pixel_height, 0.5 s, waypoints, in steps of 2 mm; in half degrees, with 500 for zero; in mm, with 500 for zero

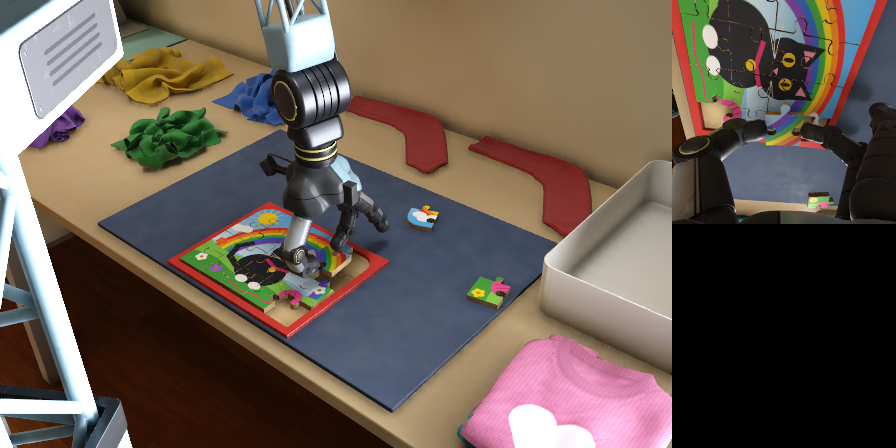R -48 715 957, 1 100 1, 60 -2 80, 40, tips 0 -33 158, 30 113 166, 0 31 161, -30 113 166. Camera 1520, -2 56 83, 100 4 0

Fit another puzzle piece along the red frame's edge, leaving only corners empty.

R329263399500512500485t500502499i500500500m500497499r500500500
